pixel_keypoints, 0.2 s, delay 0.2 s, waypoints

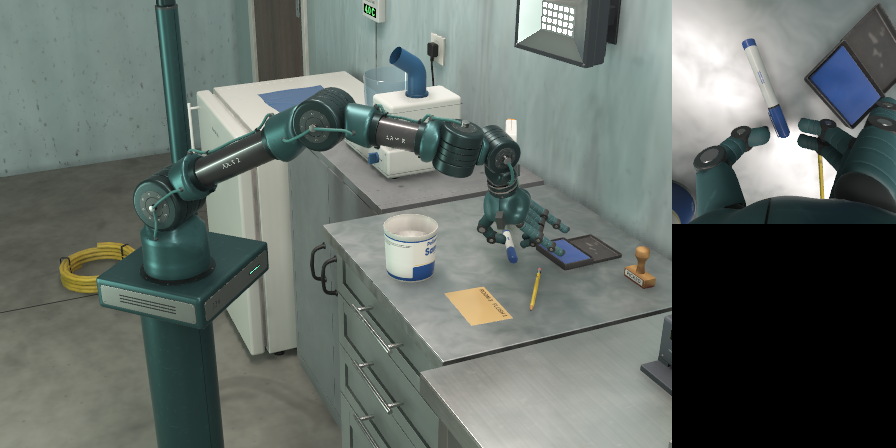R 373 38 1937, 26 74 62, 91 2 -40, 31, tips 0 -25 128, 35 101 130, 12 23 131, -12 23 131, -35 101 130. Camera 900, -3 -91 -42

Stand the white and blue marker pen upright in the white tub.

R642414475642484474664482477t500503499i500501498m500496499r500496499l500501498
